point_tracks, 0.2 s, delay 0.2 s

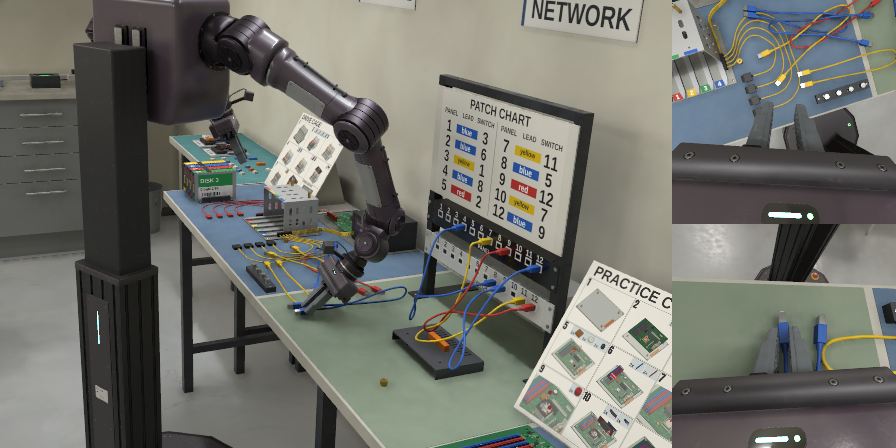R -64 196 1884, -70 69 16, -37 -55 75, 11. L -254 -180 2157, 39 87 31, 4 32 -95, 23. Base. Camera 805, 4 -95 -31
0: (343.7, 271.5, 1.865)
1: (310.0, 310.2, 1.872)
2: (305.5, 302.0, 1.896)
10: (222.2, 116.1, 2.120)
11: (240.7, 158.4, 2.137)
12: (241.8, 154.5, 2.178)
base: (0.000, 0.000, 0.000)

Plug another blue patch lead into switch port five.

0: (349.6, 279.9, 1.838)
1: (310.8, 310.4, 1.868)
2: (308.3, 303.4, 1.880)
10: (222.3, 116.1, 2.121)
11: (240.8, 158.4, 2.138)
12: (241.9, 154.6, 2.178)
